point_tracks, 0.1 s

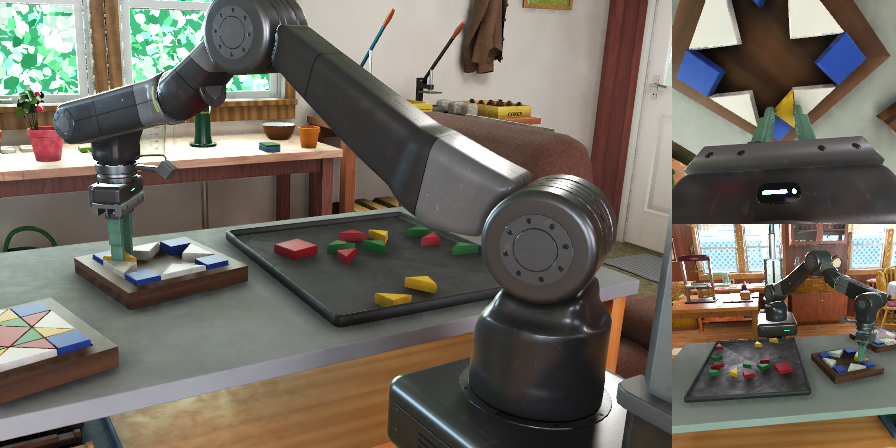R -364 46 1183, -2 96 26, -7 26 -96, 28. Base. Camera 1278, 2 -96 -26
0: (116.4, 180.7, 1.151)
1: (125.6, 246.0, 1.206)
2: (115.3, 254.3, 1.160)
base: (0.000, 0.000, 0.000)

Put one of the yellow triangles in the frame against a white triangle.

0: (116.6, 180.7, 1.152)
1: (126.9, 245.0, 1.212)
2: (114.3, 255.1, 1.156)
